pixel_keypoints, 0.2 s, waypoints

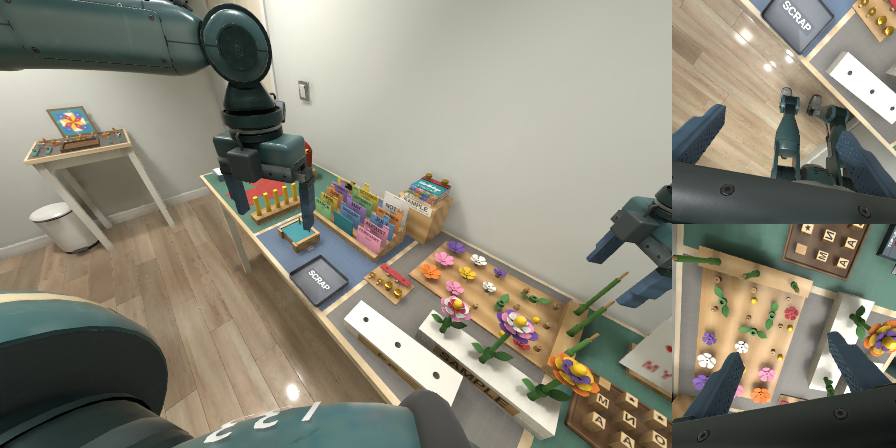R 459 87 371, 0 79 61, -34 58 -74, 83. L -99 -18 360, 0 79 62, 94 21 -26, 110. Base. Camera 549, 0 -79 -62

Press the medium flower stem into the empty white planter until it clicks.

R848505555777567500791606596 L422368501
